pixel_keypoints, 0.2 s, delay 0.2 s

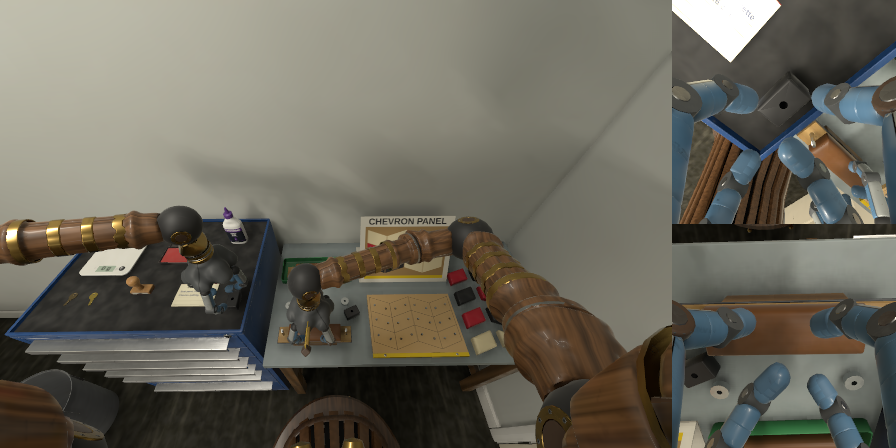R -70 325 756, 0 68 73, -70 -52 49, 70, tips 0 -45 179, 43 0 178, 0 45 179, -8 0 159. L -319 196 698, 1 68 73, -2 -73 68, 70, tips 0 45 179, 43 0 179, 0 -45 179, -7 0 161. Base. Camera 887, 0 -68 -73

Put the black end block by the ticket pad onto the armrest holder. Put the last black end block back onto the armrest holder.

R475625498489666497468633500t500500500i500500500m500500500r519500479 L375565500395580496386618505t500501500i500500500m500499499r506500495 B500500500
